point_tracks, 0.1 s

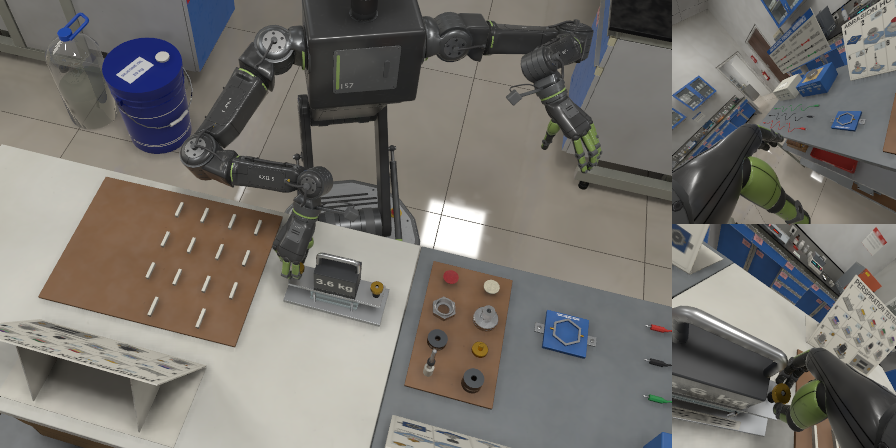R -86 100 1631, -2 56 83, -47 73 -50, 23, tips 10 28 124, 24 65 125, 6 67 126, -10 42 56, -22 42 51. L 529 -157 1611, 14 71 69, -60 -49 63, 96, tips 15 12 123, 21 -106 124, 4 -106 125, -13 -107 122, -28 -104 102. Base. Camera 1510, 2 -56 -83
0: (297.0, 238.3, 1.531)
1: (302.8, 259.1, 1.641)
2: (293.6, 273.0, 1.620)
3: (0.010, 0.028, 0.124)
4: (0.024, 0.065, 0.125)
5: (0.006, 0.067, 0.126)
6: (-0.010, 0.042, 0.056)
7: (-0.022, 0.042, 0.051)
10: (568.8, 112.7, 1.528)
11: (544.4, 144.6, 1.647)
12: (584.9, 166.3, 1.575)
13: (0.015, 0.012, 0.123)
14: (0.021, -0.106, 0.124)
15: (0.004, -0.106, 0.125)
16: (-0.013, -0.107, 0.122)
17: (-0.028, -0.104, 0.102)
base: (0.000, 0.000, 0.000)

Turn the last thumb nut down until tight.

0: (297.7, 238.5, 1.531)
1: (304.4, 257.8, 1.644)
2: (293.5, 274.5, 1.618)
3: (0.011, 0.022, 0.124)
4: (0.024, 0.071, 0.125)
5: (0.006, 0.072, 0.125)
6: (-0.010, 0.041, 0.057)
7: (-0.021, 0.041, 0.052)
10: (568.9, 112.7, 1.528)
11: (544.4, 144.5, 1.647)
12: (585.0, 166.3, 1.574)
